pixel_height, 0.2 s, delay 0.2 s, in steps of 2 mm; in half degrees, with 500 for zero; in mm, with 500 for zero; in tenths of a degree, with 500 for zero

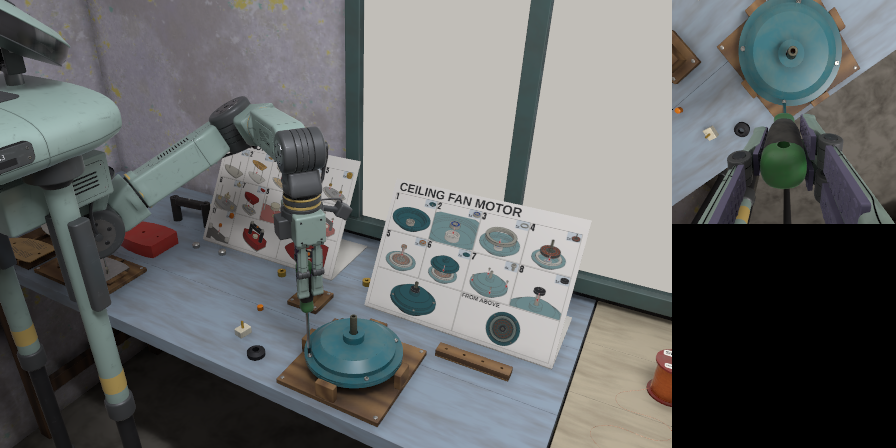R -62 564 846, 0 100 0, 37 0 -93, 31. Base. Camera 1569, -1 47 88, 100 2 0

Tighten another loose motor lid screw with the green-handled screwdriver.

R305280503500391500491
